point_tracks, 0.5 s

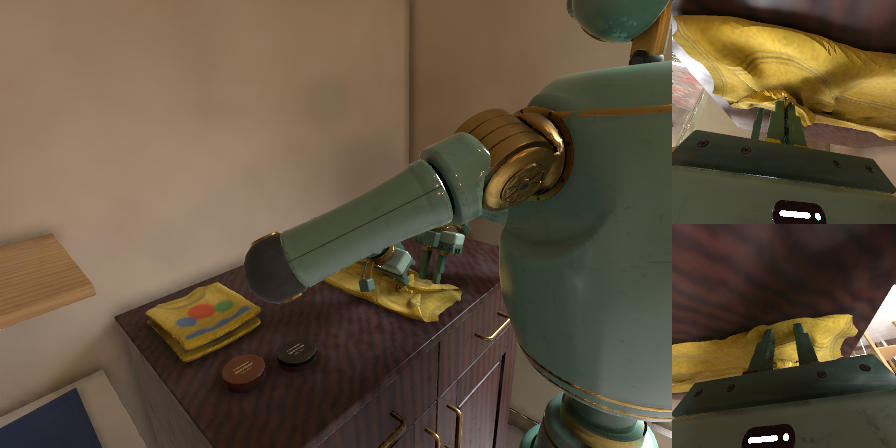R 234 131 956, -21 98 8, 70 20 -69, 27. L 157 130 903, 49 56 66, -69 -21 69, 3. Base. Camera 487, -6 -94 -35
0: (439.7, 228.8, 0.947)
1: (420.6, 273.0, 0.972)
2: (437.1, 278.6, 0.940)
10: (380.7, 252.2, 0.823)
11: (397.7, 276.9, 0.911)
12: (405.6, 279.9, 0.895)
base: (0.000, 0.000, 0.000)

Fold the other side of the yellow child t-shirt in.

0: (439.6, 229.3, 0.947)
1: (420.6, 273.4, 0.973)
2: (437.1, 279.1, 0.940)
10: (379.4, 256.9, 0.825)
11: (396.8, 281.3, 0.912)
12: (404.0, 284.1, 0.898)
